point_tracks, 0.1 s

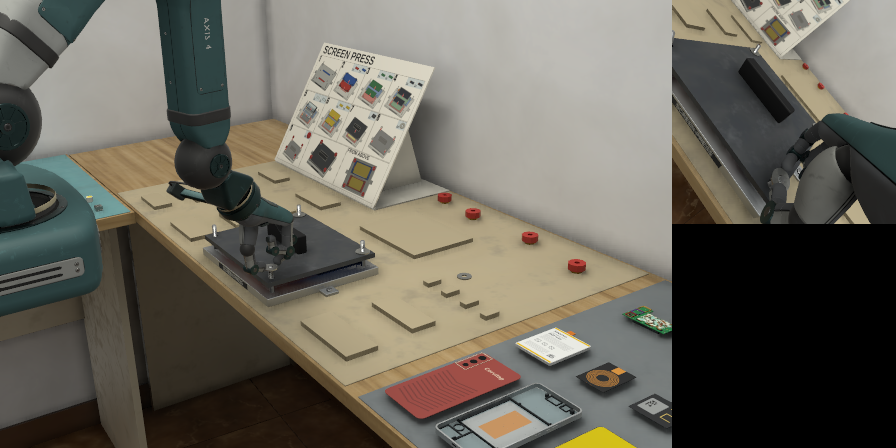R -98 71 1254, 5 93 37, 70 -30 65, 9, tips 17 29 107, 18 63 109, 6 44 65. Base. Camera 568, -3 -93 -36
0: (264.3, 195.4, 1.209)
1: (263.3, 272.4, 1.244)
2: (277.7, 266.0, 1.264)
3: (0.017, 0.029, 0.107)
4: (0.018, 0.063, 0.109)
5: (0.006, 0.044, 0.065)
base: (0.000, 0.000, 0.000)

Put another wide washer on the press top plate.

0: (264.7, 202.4, 1.213)
1: (266.0, 278.0, 1.251)
2: (275.7, 273.5, 1.264)
3: (0.017, 0.031, 0.105)
4: (0.019, 0.057, 0.106)
